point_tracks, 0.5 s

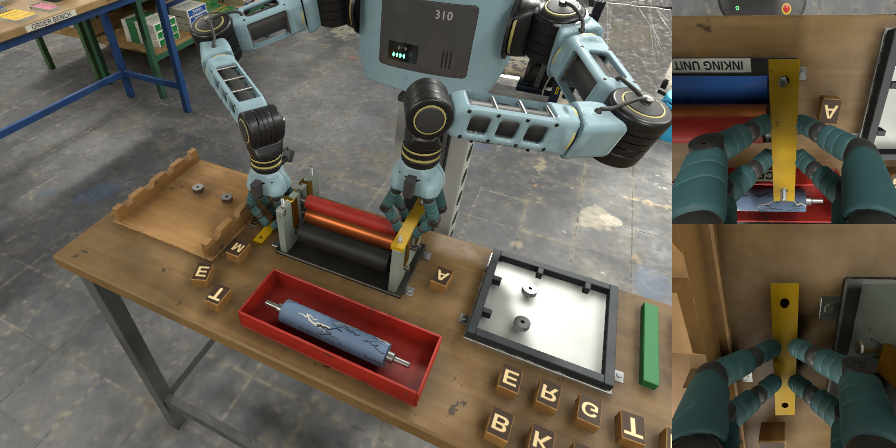R -132 -13 954, 1 74 67, 90 28 -33, 5, tips 19 -10 128, 19 12 128, -19 11 128, -19 -10 128. L 132 -2 784, 1 74 68, 89 31 -34, 15, tips 19 15 129, 19 -15 130, -19 -15 130, -19 16 130. Base. Camera 1469, -1 -74 -67
0: (266.8, 170.9, 0.874)
1: (268.2, 215.3, 0.958)
2: (278.3, 218.6, 0.950)
3: (0.019, -0.010, 0.128)
4: (0.019, 0.012, 0.128)
5: (-0.019, 0.011, 0.128)
6: (-0.019, -0.010, 0.128)
10: (418.1, 165.5, 0.703)
11: (419.4, 224.6, 0.778)
12: (400.8, 218.6, 0.790)
13: (0.019, 0.015, 0.129)
14: (0.019, -0.015, 0.130)
15: (-0.019, -0.015, 0.130)
16: (-0.019, 0.016, 0.130)
base: (0.000, 0.000, 0.000)

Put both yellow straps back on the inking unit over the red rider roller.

0: (262.1, 148.3, 0.841)
1: (265.0, 196.5, 0.925)
2: (273.3, 199.0, 0.918)
3: (0.019, 0.010, 0.116)
4: (0.019, -0.020, 0.106)
5: (-0.019, -0.021, 0.107)
6: (-0.019, 0.022, 0.105)
10: (417.9, 165.3, 0.703)
11: (415.3, 223.0, 0.781)
12: (404.5, 219.6, 0.787)
13: (0.019, -0.015, 0.112)
14: (0.019, 0.030, 0.090)
15: (-0.019, 0.031, 0.089)
16: (-0.019, -0.030, 0.092)
